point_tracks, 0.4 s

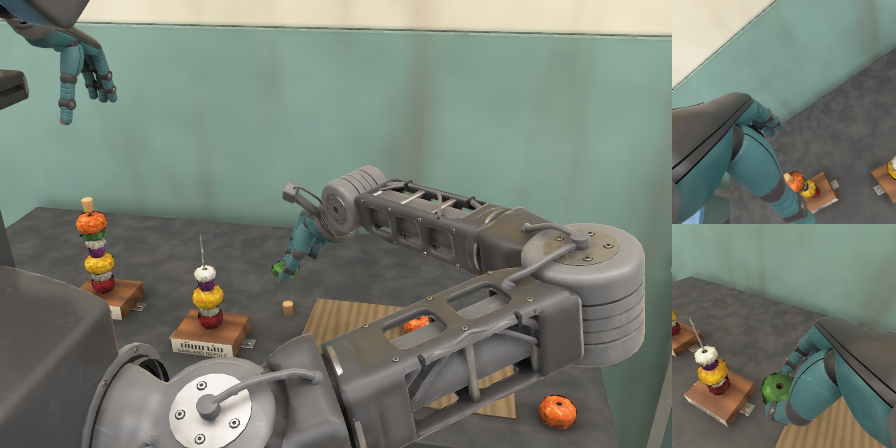R -76 65 1023, -48 78 40, 3 -45 89, 21, tips 16 20 124, 15 68 126, 6 43 68, -10 41 61. L -368 -177 968, 1 90 44, -21 44 -88, 96, tips 15 12 123, 21 -106 124, 4 -106 125, -13 -107 122. Base. Camera 681, -1 -90 -44
0: (322.9, 203.9, 0.975)
1: (285.2, 270.7, 1.005)
2: (287.6, 257.6, 1.041)
3: (0.016, 0.020, 0.124)
4: (0.015, 0.068, 0.126)
5: (0.006, 0.043, 0.068)
6: (-0.010, 0.041, 0.061)
10: (72.1, 20.4, 0.915)
11: (65.3, 115.3, 0.917)
12: (107.6, 93.6, 1.019)
13: (0.015, 0.012, 0.123)
14: (0.021, -0.106, 0.124)
15: (0.004, -0.106, 0.125)
16: (-0.013, -0.107, 0.122)
base: (0.000, 0.000, 0.000)

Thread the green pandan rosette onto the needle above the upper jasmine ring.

0: (290.3, 165.8, 0.978)
1: (254.3, 231.3, 1.015)
2: (256.5, 223.8, 1.038)
3: (0.015, 0.026, 0.123)
4: (0.016, 0.062, 0.124)
